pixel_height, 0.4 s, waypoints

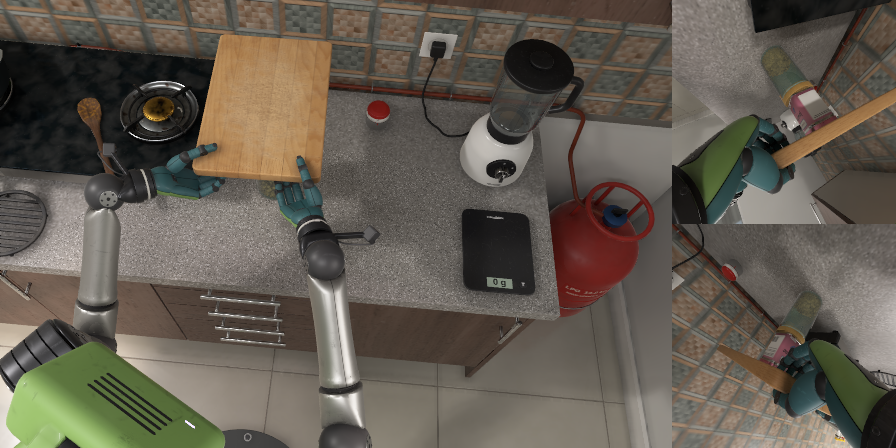R -32 925 624, -25 -42 87, -16 91 39, 22, tips 15 31 122, 23 66 125, 5 68 125, -12 67 121, -28 64 109. L -197 926 648, 81 -42 41, -39 -91 -15, 21, tips 16 -31 122, 21 -67 125, 5 -69 125, -12 -67 121, -28 -64 109. Camera 1232, 4 88 47, 100 -4 0

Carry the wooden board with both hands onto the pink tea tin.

R298163307503499502501t500499500i500501500m500501500r500501500l500502500 L215151306501500497501t500501500i500498500m500499500r500499500l500499500
